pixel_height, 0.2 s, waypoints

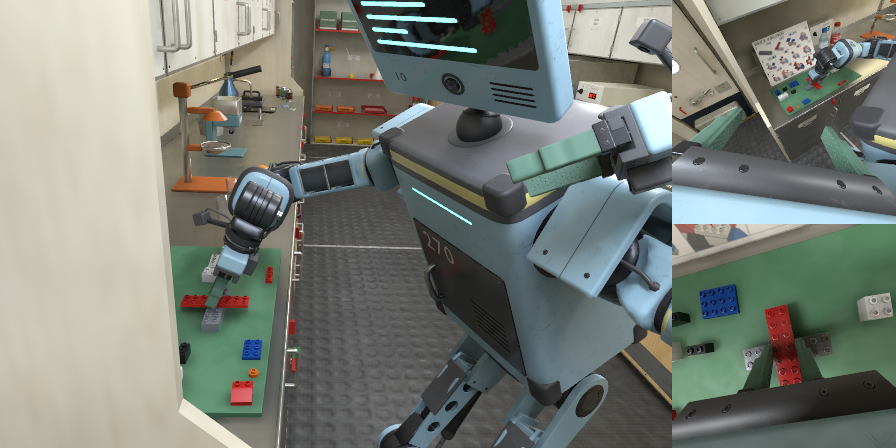R -209 501 805, -41 91 -3, -5 1 100, 31. L 204 134 464, -81 50 29, 50 36 78, 110. Base. Camera 551, 2 39 92, 100 -5 0

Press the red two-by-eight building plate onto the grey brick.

R214303031501499498469 L528177417500500500500 B500500500
